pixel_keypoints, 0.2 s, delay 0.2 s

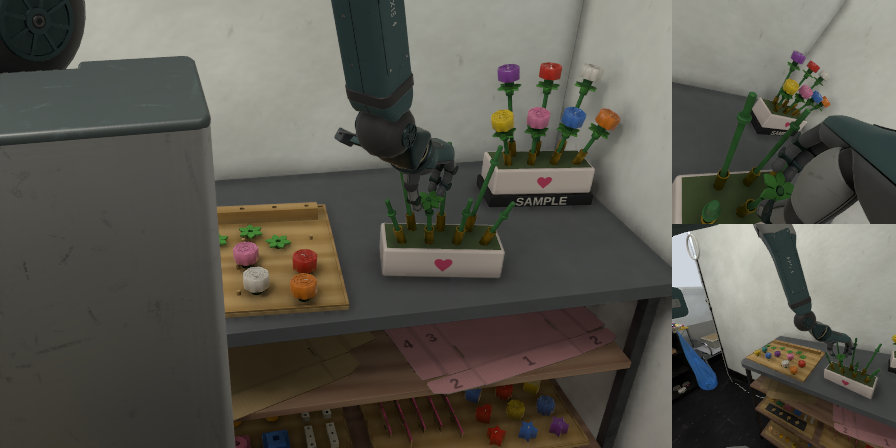R 143 -45 1089, 5 70 71, 70 -53 47, 30, tips 15 24 124, 24 70 125, 7 68 126. Base. Camera 669, 2 -86 -51

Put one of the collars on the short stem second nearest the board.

R592376508580476508599454506t500502500i500499500m500498500 B500500500
